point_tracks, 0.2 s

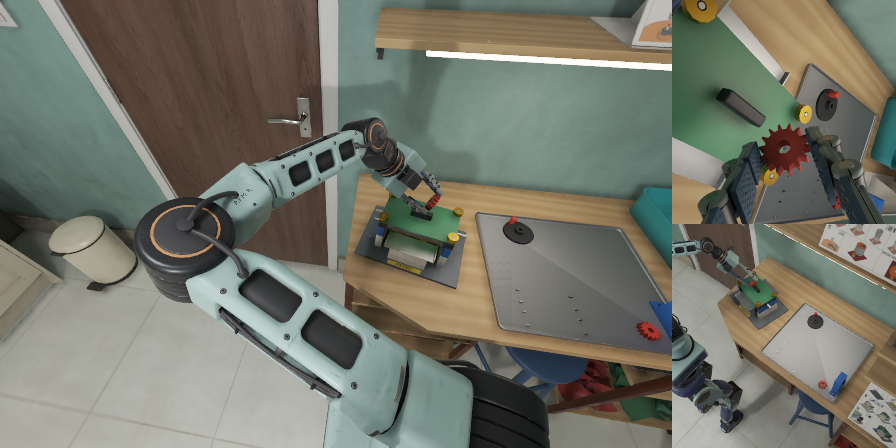R 233 -65 712, 65 33 68, 60 -78 -19, 44. Base. Camera 738, 0 -64 -77
0: (404.2, 176.0, 0.630)
1: (418.7, 207.2, 0.719)
2: (435.5, 187.1, 0.706)
base: (0.000, 0.000, 0.000)

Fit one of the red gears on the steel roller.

0: (379.2, 168.9, 0.660)
1: (399.4, 200.1, 0.740)
2: (411.7, 182.3, 0.734)
